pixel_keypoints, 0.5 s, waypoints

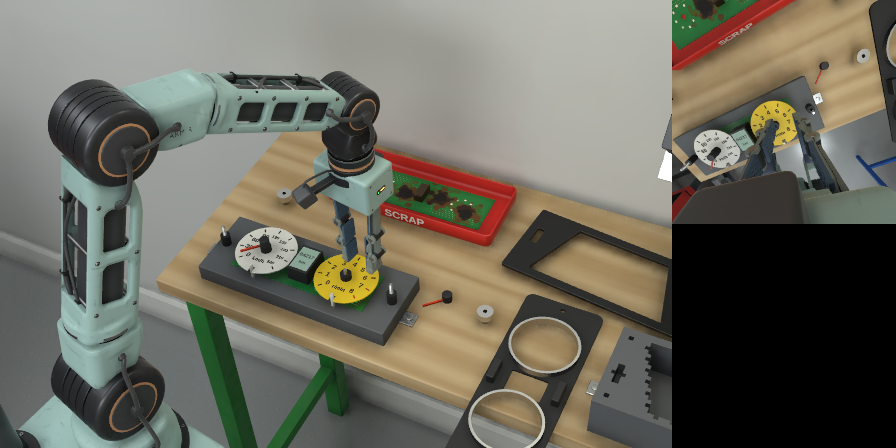R 38 43 1501, 9 71 70, 77 39 -50, 33. Base. Camera 1163, -9 -70 -70

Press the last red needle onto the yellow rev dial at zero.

R588468500581539503599571497 B500500500
